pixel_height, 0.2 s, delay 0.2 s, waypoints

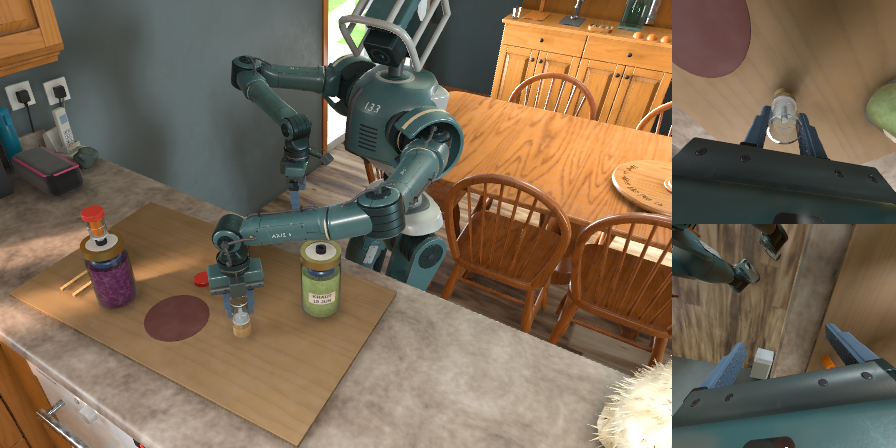R -90 766 1203, 1 100 -1, -10 -1 -100, 110. L -199 816 817, 0 100 0, 96 0 27, 36. Base. Camera 901, 1 58 81, 100 -2 0

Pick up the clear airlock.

R298196135 L238298115500501500492 B500500500
